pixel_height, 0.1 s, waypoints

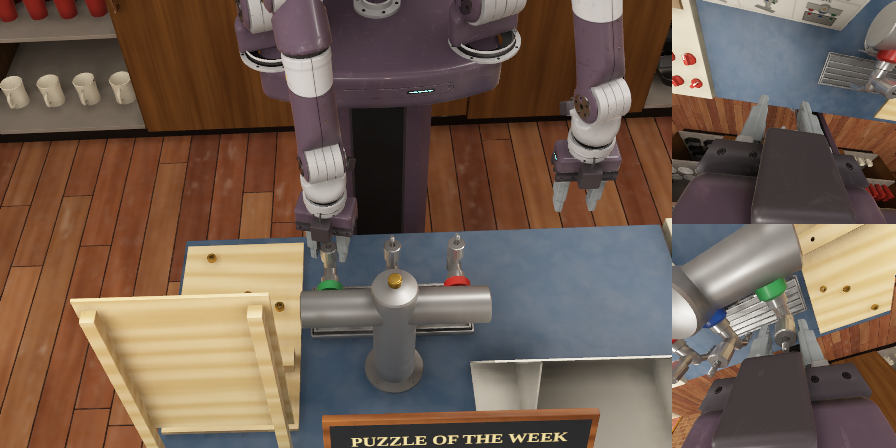R -65 1079 850, 0 100 1, -98 -1 22, 39. L 349 1009 883, 0 100 1, -100 0 1, 44. Base. Camera 1326, -4 76 64, 100 5 0

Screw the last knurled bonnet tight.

R328249247500467499500 L573200317499500499500 B500500501
